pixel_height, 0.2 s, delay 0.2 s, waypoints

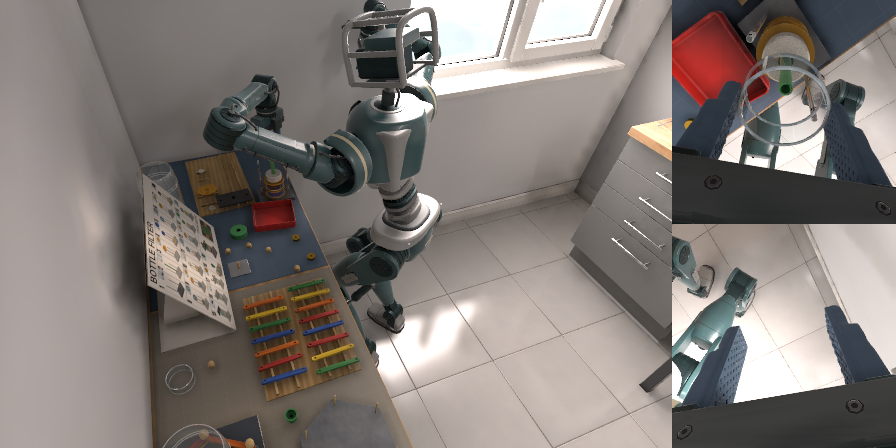R 101 639 1498, -17 98 -1, -8 0 100, 60. L -205 761 1171, 0 100 -1, 53 1 85, 63. Base. Camera 979, 1 69 72, 100 -2 0

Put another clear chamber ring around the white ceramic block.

R360069340500500500500 L270155178501500499495 B500500500
